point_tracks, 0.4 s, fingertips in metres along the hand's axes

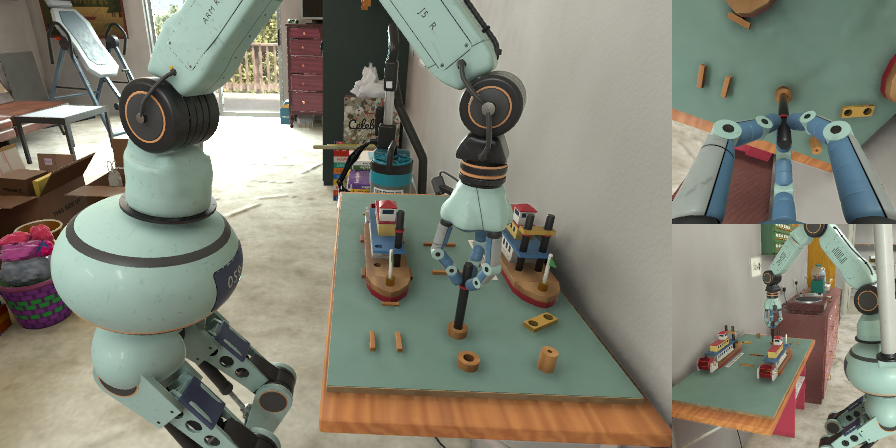R 193 79 639, -1 91 42, 99 5 -10, 8, tips 0 -12 145, 10 6 146, -11 6 146. Base. Camera 451, 1 -91 -42
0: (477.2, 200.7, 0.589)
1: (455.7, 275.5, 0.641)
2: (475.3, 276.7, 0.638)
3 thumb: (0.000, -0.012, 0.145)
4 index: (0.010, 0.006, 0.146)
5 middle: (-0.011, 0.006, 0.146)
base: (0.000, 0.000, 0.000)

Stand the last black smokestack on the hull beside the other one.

0: (477.1, 186.8, 0.584)
1: (458.3, 263.5, 0.635)
2: (472.2, 264.4, 0.633)
3 thumb: (0.000, -0.002, 0.139)
4 index: (-0.004, -0.002, 0.137)
5 middle: (0.004, -0.002, 0.137)
